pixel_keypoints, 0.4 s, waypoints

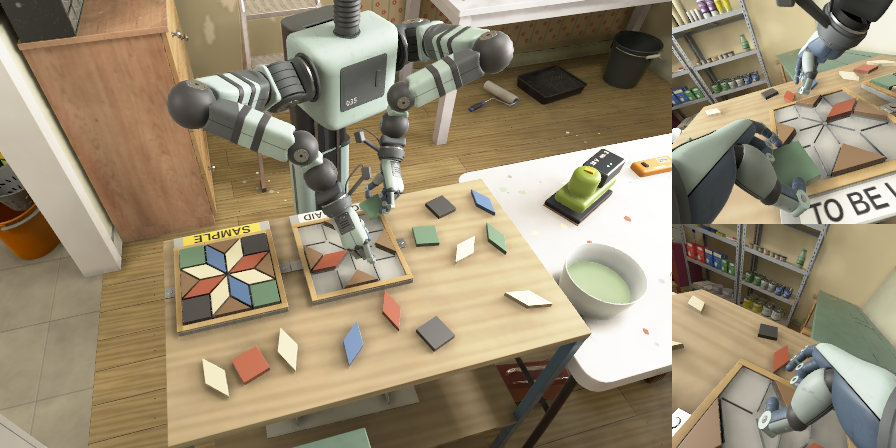R 78 57 1028, 48 53 70, 16 73 -66, 27, tips 13 13 91, 13 67 91, 5 37 62, -8 34 55. L 92 -46 1150, -48 75 44, -47 -65 60, 32, tips 13 -9 94, 12 -69 94, 5 -38 54, -8 -36 48. Base. Camera 874, -1 -68 -73

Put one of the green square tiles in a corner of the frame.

R543493482568525477573547480t499500500i500499500m500500500r500500499 L527426473498476477504491483t500494499i500506498m500500499r500500499 B500500500
